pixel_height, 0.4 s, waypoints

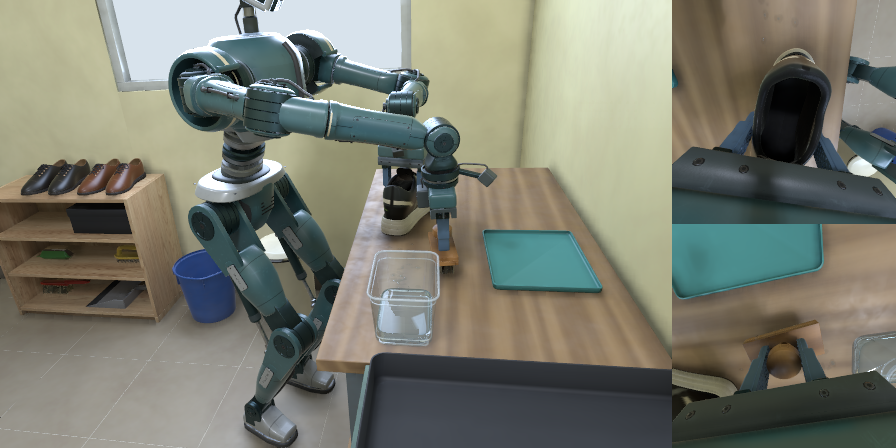R 180 445 871, 7 100 6, -13 6 -99, 37. L 133 437 1106, 1 100 1, -88 0 47, 70. Base. Camera 517, -3 42 91, 100 7 0

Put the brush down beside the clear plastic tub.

R443244063494513508463 L409195081500464499491 B500500500
